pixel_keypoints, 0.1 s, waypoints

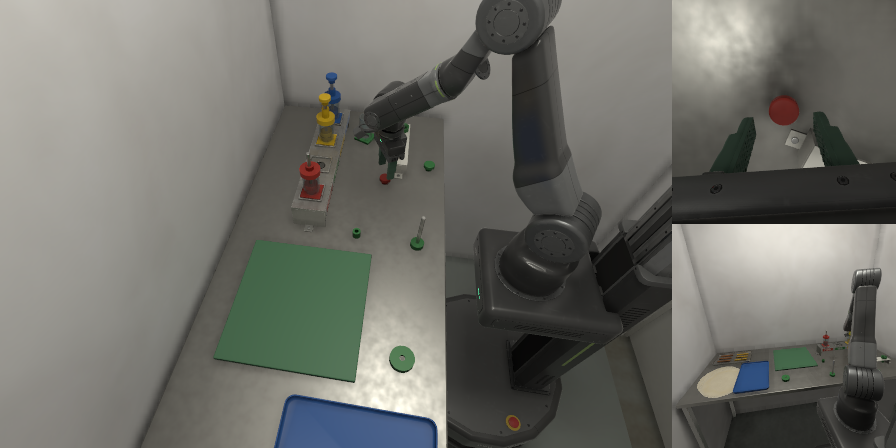R 147 -163 1101, 2 62 78, -29 -75 60, 54. Base. Camera 824, -2 -62 -78

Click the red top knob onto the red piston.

R552382528553442527543416525 B500500500
